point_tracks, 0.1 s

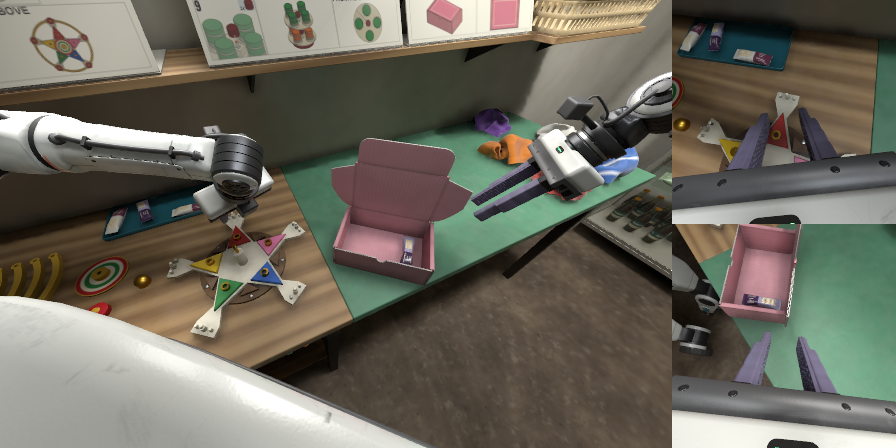R 313 -38 485, -50 48 72, 28 -70 65, 40. L -244 -30 537, -43 21 88, 70 -54 47, 46. Base. Head 18 49. Camera 1279, 0 -66 -75
0: (545.2, 169.6, 0.398)
1: (481.9, 215.0, 0.465)
2: (477.9, 196.9, 0.504)
10: (234.8, 194.6, 0.431)
11: (245.2, 203.6, 0.552)
12: (220.1, 217.7, 0.521)
base: (0.000, 0.000, 0.000)
head: (0.321, 0.848)

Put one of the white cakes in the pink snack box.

0: (545.3, 169.3, 0.398)
1: (482.0, 214.8, 0.465)
2: (477.9, 196.7, 0.504)
10: (220.6, 189.1, 0.449)
11: (222.9, 202.5, 0.561)
12: (202.1, 220.0, 0.522)
